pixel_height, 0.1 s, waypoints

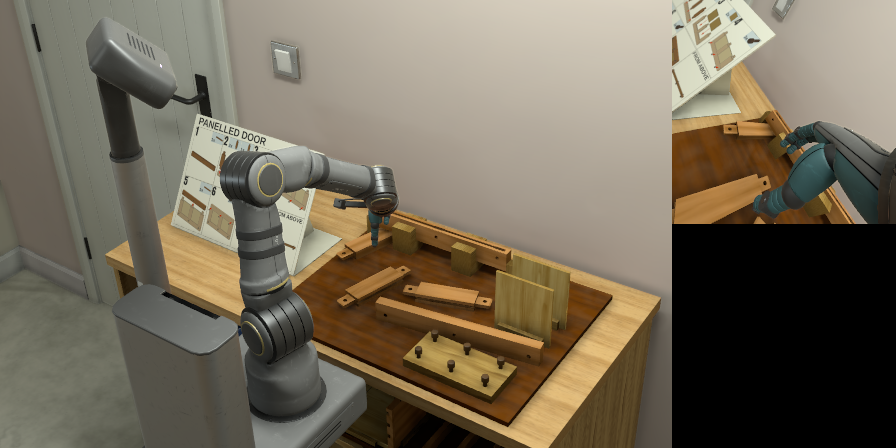R 19 1110 1697, -8 99 8, 25 -5 97, 66, tips 13 0 104, 20 79 105, 5 79 105. Base. Camera 1269, -3 54 84, 100 6 0

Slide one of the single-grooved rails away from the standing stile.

R372227120504462489497t500501500i500500500m500498500 B500500500
